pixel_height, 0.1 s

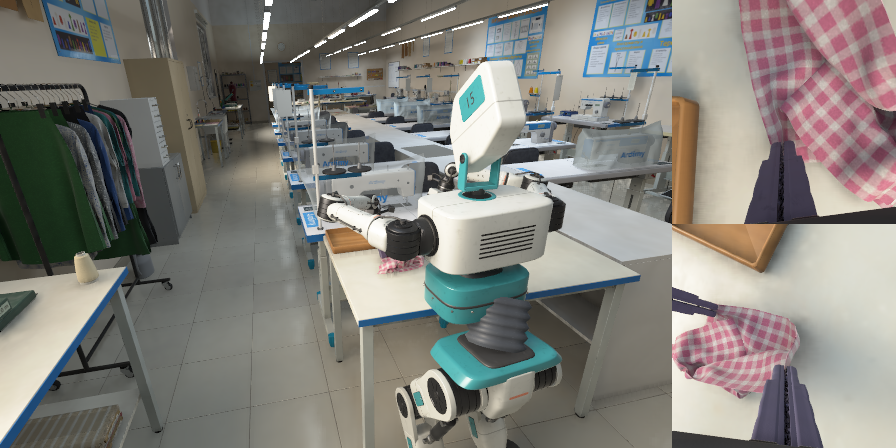R 374 615 1457, -33 94 -3, 81 30 50, 2. L 170 720 1419, 23 97 9, 35 1 -94, 2. Base. Camera 743, -2 37 93, 100 5 0

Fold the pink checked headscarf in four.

R429225134512490498498 L381250042501504499498
